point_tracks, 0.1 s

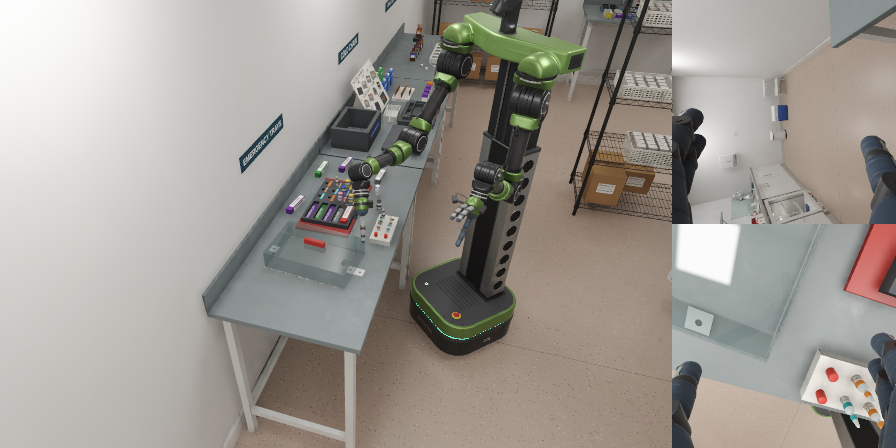R 102 16 2008, 0 80 60, -8 -60 80, 126, tips 0 -79 143, 12 78 144, -12 78 145. L 417 22 1676, -58 72 -38, 24 60 76, 126, tips 0 75 145, 12 -74 147, -12 -74 147. Base. Camera 1364, -2 -79 -61
0: (360.6, 202.8, 1.936)
1: (361.9, 237.9, 1.950)
2: (357.7, 216.4, 2.066)
3: (0.000, -0.079, 0.143)
4: (0.012, 0.078, 0.144)
5: (-0.012, 0.078, 0.145)
10: (473.1, 204.8, 1.722)
11: (457.7, 241.6, 1.731)
12: (455.4, 216.5, 1.620)
13: (0.000, 0.075, 0.145)
14: (0.012, -0.074, 0.147)
15: (-0.012, -0.074, 0.147)
base: (0.000, 0.000, 0.000)

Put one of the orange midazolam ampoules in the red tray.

0: (361.6, 200.8, 1.936)
1: (363.4, 235.6, 1.952)
2: (358.2, 214.8, 2.065)
3: (0.000, -0.069, 0.145)
4: (0.012, 0.068, 0.146)
5: (-0.012, 0.065, 0.146)
10: (473.1, 204.9, 1.721)
11: (457.7, 241.7, 1.731)
12: (455.5, 216.6, 1.620)
base: (0.000, 0.000, 0.002)
